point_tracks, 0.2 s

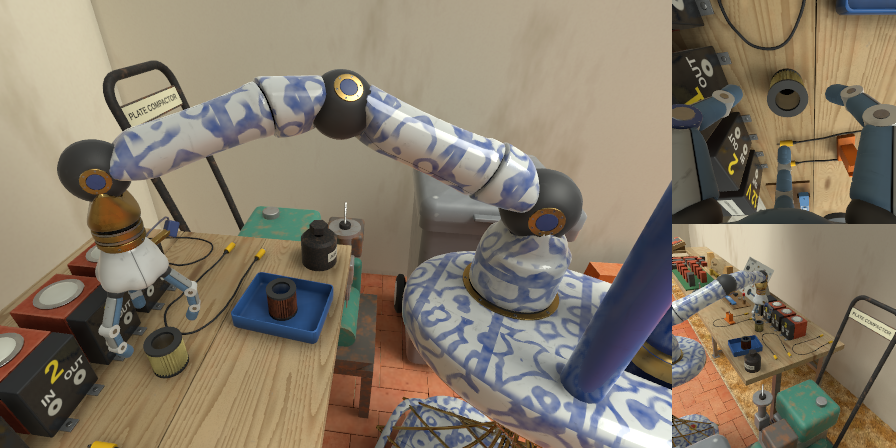R -289 150 557, -1 85 53, 71 38 -59, 97, tips 0 -56 147, 49 28 147, -49 29 147. Base. Camera 536, 1 -84 -54
0: (128.5, 257.3, 0.493)
1: (137.5, 299.4, 0.591)
2: (167.3, 339.4, 0.522)
3: (0.000, -0.056, 0.147)
4: (0.049, 0.028, 0.147)
5: (-0.049, 0.029, 0.147)
base: (0.000, 0.000, 0.000)

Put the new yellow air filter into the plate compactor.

0: (134.1, 269.6, 0.504)
1: (144.5, 312.3, 0.596)
2: (168.7, 345.1, 0.539)
3: (0.000, -0.044, 0.147)
4: (0.039, 0.022, 0.147)
5: (-0.040, 0.023, 0.147)
